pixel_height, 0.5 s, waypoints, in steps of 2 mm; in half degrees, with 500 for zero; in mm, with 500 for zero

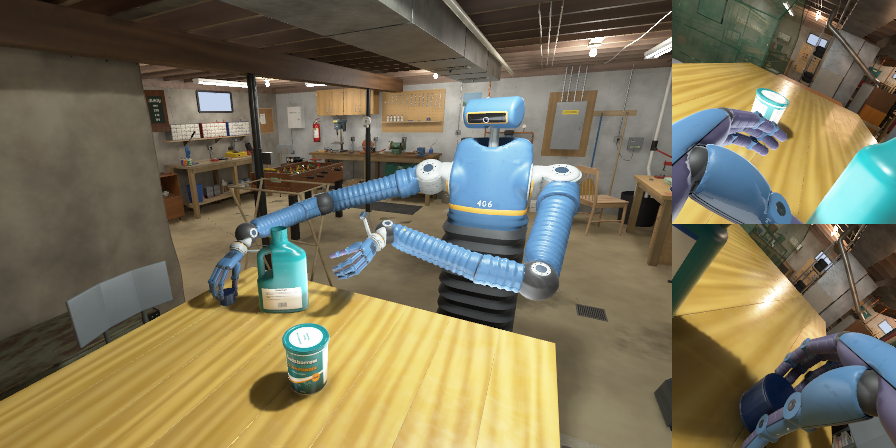R -396 592 1085, -11 95 -29, -33 -31 -89, 73, tips 15 2 144, 23 88 142, 6 90 143, -10 83 138. L -16 461 1037, -92 37 -13, -11 5 99, 116, tips 15 27 139, 23 -111 142, 6 -111 142, -10 -111 138. Camera 1589, -1 30 95, 100 3 0

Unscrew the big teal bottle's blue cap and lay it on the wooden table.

R227289505500500500526t499478497i499506499m500504499r500512500 L334262564t500499501m500501500r500500500
